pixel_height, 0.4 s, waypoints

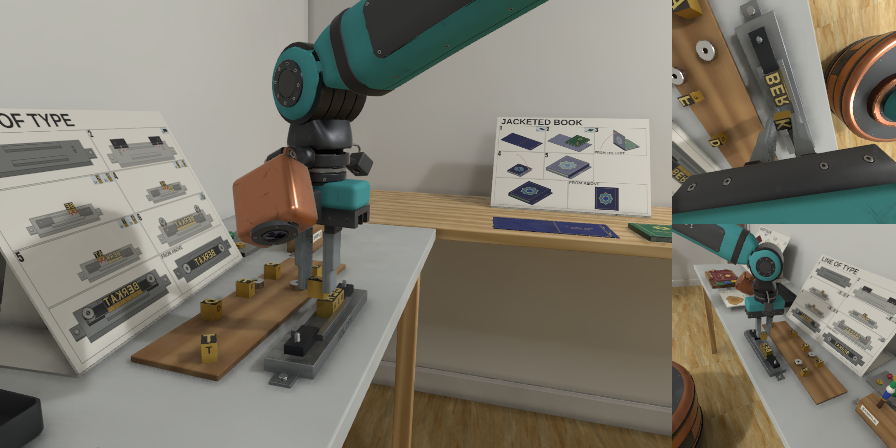R -20 192 546, -1 100 0, 92 1 -40, 21. Camera 262, 0 22 98, 100 -1 0

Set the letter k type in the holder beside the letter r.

R320282067500488499479
